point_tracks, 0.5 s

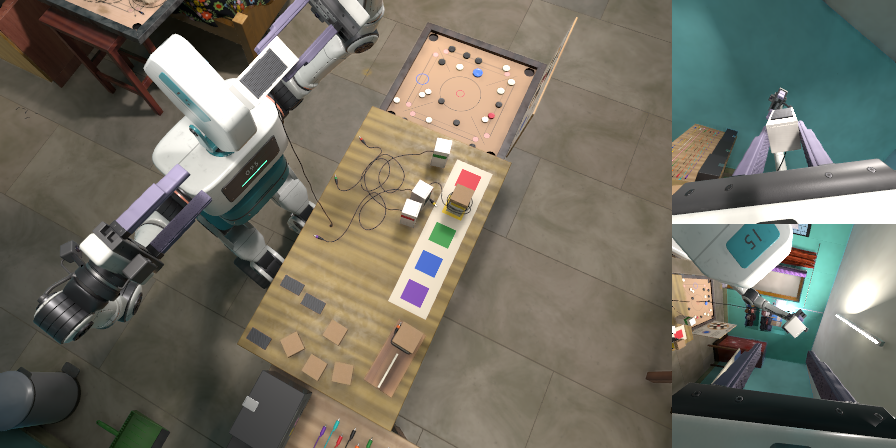R -227 -56 711, 64 -74 21, -10 -34 -93, 84. L -97 -266 736, -63 76 -15, -69 -64 -34, 48. Base. Camera 1416, -7 -32 -95
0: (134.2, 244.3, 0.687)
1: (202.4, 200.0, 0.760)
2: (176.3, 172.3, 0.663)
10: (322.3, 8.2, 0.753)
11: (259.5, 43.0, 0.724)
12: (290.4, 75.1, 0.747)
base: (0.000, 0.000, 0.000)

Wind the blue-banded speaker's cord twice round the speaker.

0: (139.5, 235.3, 0.688)
1: (214.1, 197.1, 0.752)
2: (173.6, 157.2, 0.673)
10: (322.2, 8.2, 0.753)
11: (261.6, 45.1, 0.725)
12: (288.1, 72.6, 0.745)
